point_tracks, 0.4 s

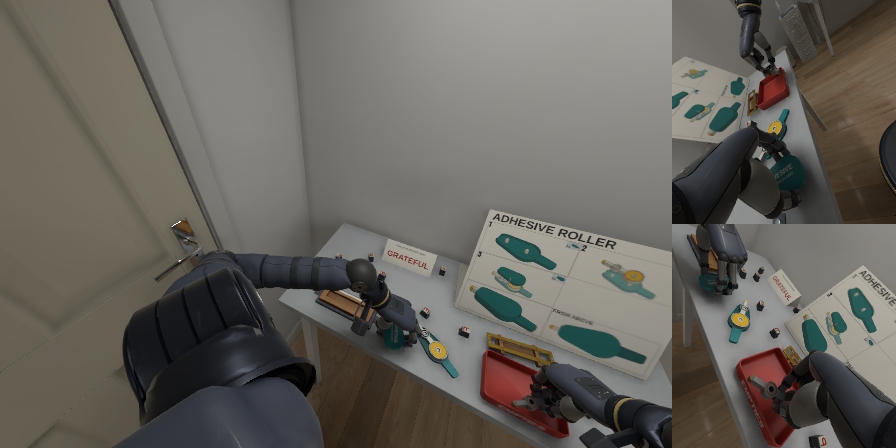R 408 351 466, 0 78 62, -4 -62 78, 0, tips 16 36 124, 16 58 125, 7 45 63, -10 43 56, -22 41 51. L 149 289 599, 0 78 63, -97 -16 19, 46, tips 15 -16 124, 23 -76 125, 6 -76 125, -10 -40 59, -21 -40 54. Camera 1435, 0 -78 -63
0: (580.1, 377.5, 0.391)
1: (544.4, 406.1, 0.458)
2: (537.0, 393.8, 0.474)
3: (0.016, 0.036, 0.124)
4: (0.016, 0.058, 0.125)
5: (0.007, 0.045, 0.063)
6: (-0.010, 0.043, 0.056)
7: (-0.022, 0.041, 0.051)
10: (401.9, 310.4, 0.524)
11: (380.5, 332.9, 0.606)
12: (406.7, 339.3, 0.593)
13: (0.015, -0.016, 0.124)
14: (0.023, -0.076, 0.125)
15: (0.006, -0.076, 0.125)
16: (-0.010, -0.040, 0.059)
17: (-0.021, -0.040, 0.054)

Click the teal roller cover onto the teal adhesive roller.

0: (580.2, 377.5, 0.391)
1: (544.5, 406.1, 0.458)
2: (537.1, 393.8, 0.473)
3: (0.017, 0.051, 0.119)
4: (0.019, 0.042, 0.119)
5: (0.007, 0.044, 0.063)
6: (-0.010, 0.043, 0.055)
7: (-0.021, 0.041, 0.051)
10: (403.9, 304.6, 0.510)
11: (384.7, 329.1, 0.590)
12: (405.5, 334.2, 0.580)
13: (0.020, -0.063, 0.106)
14: (0.021, -0.050, 0.118)
15: (0.005, -0.052, 0.116)
16: (-0.011, -0.042, 0.057)
17: (-0.021, -0.041, 0.051)
